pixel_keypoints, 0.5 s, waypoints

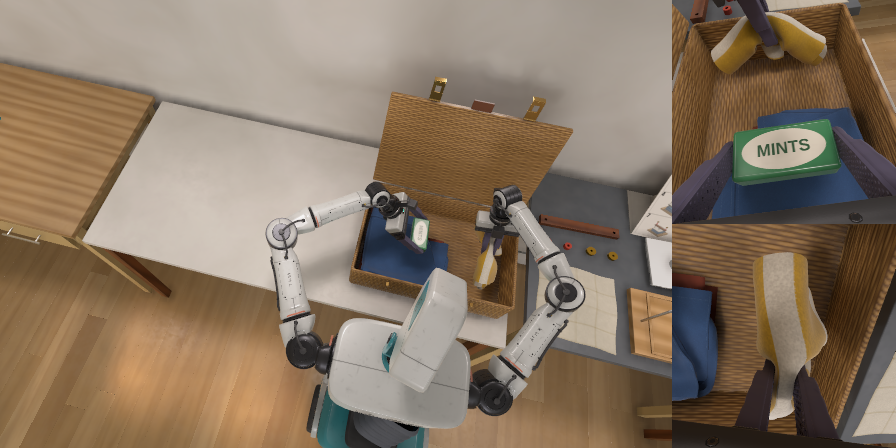R 508 89 1367, 7 64 77, 96 16 -22, 20. L 281 35 1359, 62 46 63, -21 88 -43, 109. Base. Camera 1412, 3 -44 -90

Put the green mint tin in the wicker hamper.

R654508522643542518652544520 L566488505582538506587492502 B500500500
